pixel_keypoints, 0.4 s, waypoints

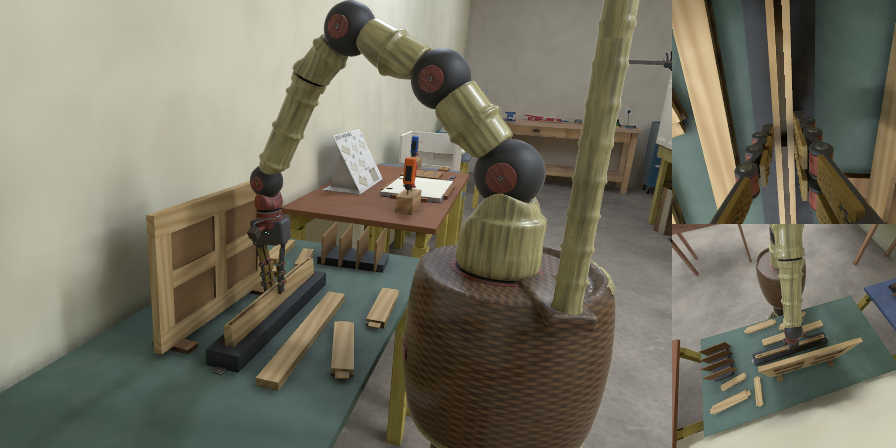R -160 160 1348, 4 96 26, -94 -5 33, 19. Base. Camera 627, 4 -96 -28

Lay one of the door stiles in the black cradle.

R437530496442595500435594495 B500500500
